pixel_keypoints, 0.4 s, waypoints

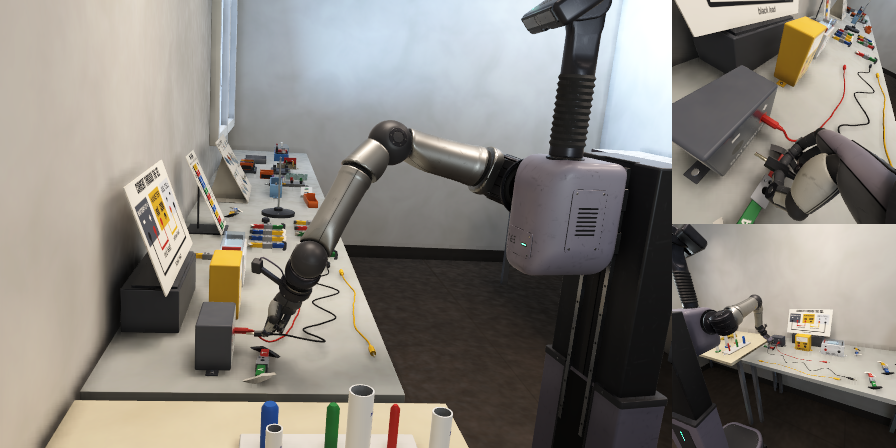R -145 228 1239, -43 89 -12, -8 10 99, 2, tips 15 28 90, 15 47 91, 5 37 53, -8 29 54. Base. Camera 568, 6 -97 -23

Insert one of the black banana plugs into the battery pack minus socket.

R451601503425683506425681501t501507497i501493496m500500501r500500500 B500500500
